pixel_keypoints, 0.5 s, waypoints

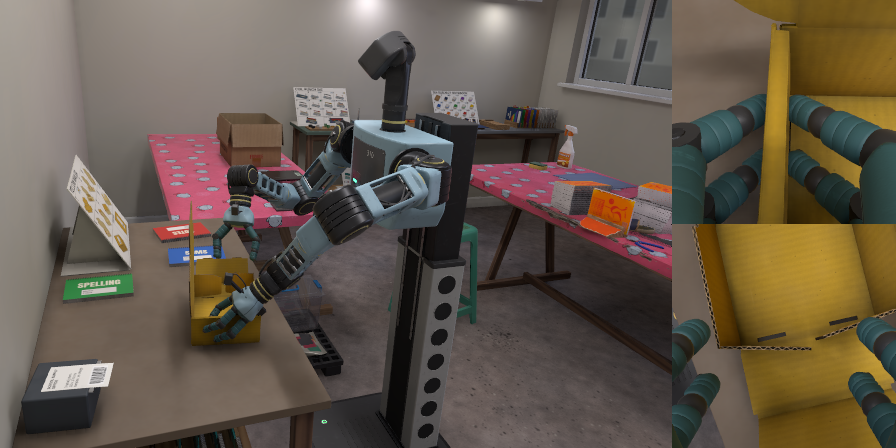R -277 84 1489, -7 99 -14, -100 -7 -3, 81, tips 18 -49 131, 19 49 131, -19 49 131, -19 -49 131. L -291 252 1284, -78 63 2, -25 -34 91, 3, tips 19 7 129, 19 -12 131, -19 -11 131, -19 7 129. Base. Camera 729, 6 -94 -34

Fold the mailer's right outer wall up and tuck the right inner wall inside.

R404474556401526508394538579t500491500i500509500m500509500r500491500 L418615502377658498378663503t500477486i500538472m500537473r500467476 B500500500
